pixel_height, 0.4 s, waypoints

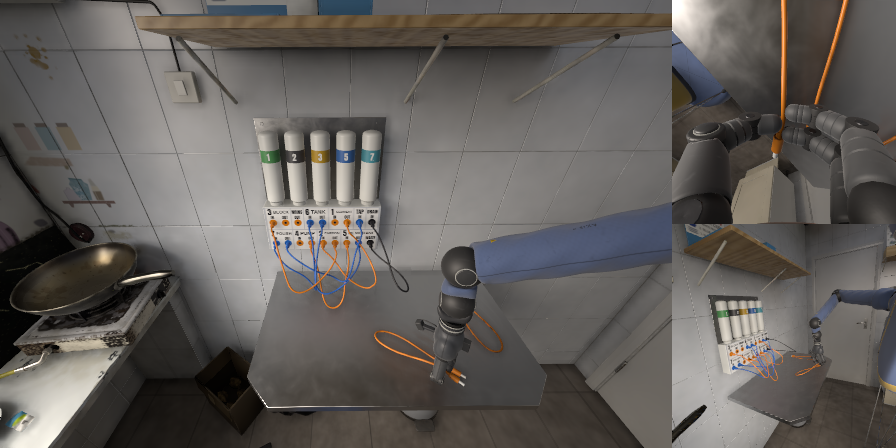R 297 717 391, 6 100 -5, 59 0 81, 1, tips 0 -14 159, 15 11 160, -15 8 160. Base. Head 7 31. Camera 773, 0 51 86, 100 0 0

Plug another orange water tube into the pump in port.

R429347138500531498499t500504498i500497498m500497499 B500500500 E500500
